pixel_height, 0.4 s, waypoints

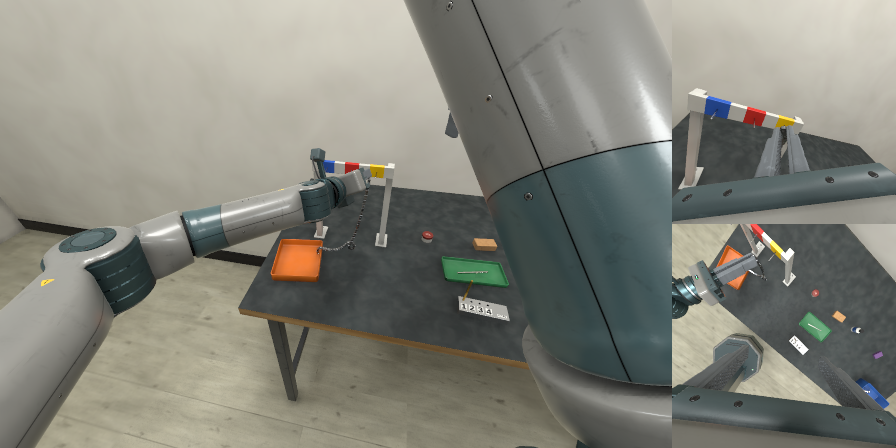R 277 186 536, 0 100 0, 93 0 36, 128. L 77 375 689, 49 23 84, 79 -52 -31, 11. Camera 703, 0 62 78, 100 0 0

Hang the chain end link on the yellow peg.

R482124517500500500500 L373184293481492492489
